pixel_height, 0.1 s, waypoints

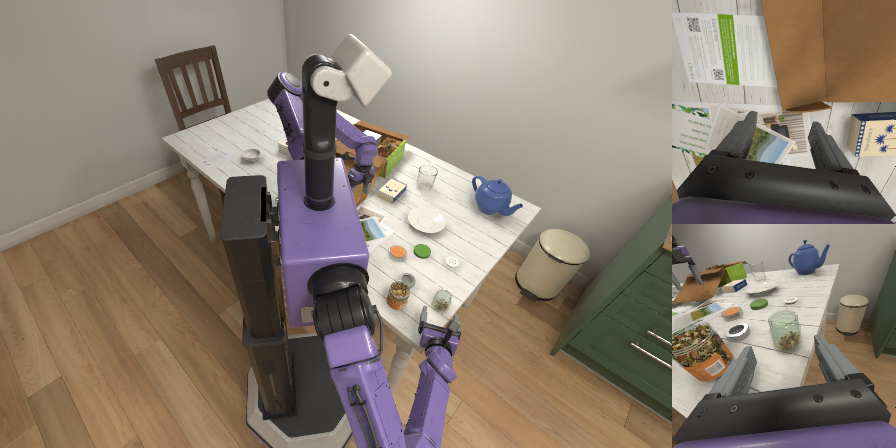R 345 919 556, 29 28 92, 95 -1 -30, 82. L 119 879 1072, -6 100 -2, 79 5 61, 72. Base. Camera 966, 3 70 71, 100 -4 0

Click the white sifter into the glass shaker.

R439316043500502500500 L380205086512578478500 B499500499
